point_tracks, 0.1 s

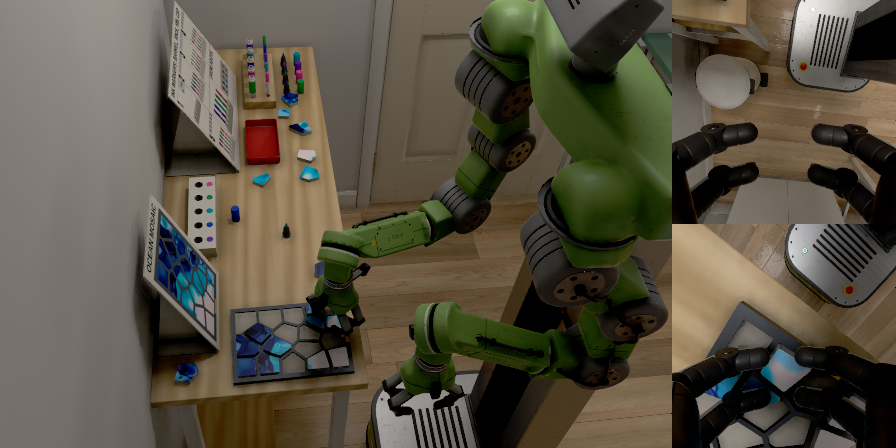R -3 216 1520, -4 66 75, 70 56 -44, 18, tips 19 -18 130, 18 16 131, -18 16 131, -18 -19 131. L 156 332 1284, -4 66 75, 98 -13 17, 40, tips 19 28 131, 18 -28 130, -18 -28 131, -18 28 130. Base. Camera 1302, 4 -66 -75
0: (336.2, 288.8, 1.430)
1: (327.7, 315.3, 1.529)
2: (339.8, 325.9, 1.512)
3: (0.019, -0.018, 0.130)
4: (0.018, 0.016, 0.131)
5: (-0.018, 0.016, 0.131)
6: (-0.018, -0.019, 0.131)
10: (427.6, 368.4, 1.194)
11: (433.7, 397.8, 1.290)
12: (403.0, 403.6, 1.279)
13: (0.019, 0.028, 0.131)
14: (0.018, -0.028, 0.130)
15: (-0.018, -0.028, 0.131)
16: (-0.018, 0.028, 0.130)
base: (0.000, 0.000, 0.000)

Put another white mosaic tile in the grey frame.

0: (336.0, 284.9, 1.419)
1: (327.1, 311.4, 1.519)
2: (340.1, 322.9, 1.501)
4: (0.018, 0.019, 0.131)
5: (-0.018, 0.019, 0.131)
6: (-0.018, -0.020, 0.131)
10: (427.6, 368.4, 1.194)
11: (433.7, 397.8, 1.289)
12: (403.0, 403.6, 1.279)
15: (-0.018, -0.028, 0.130)
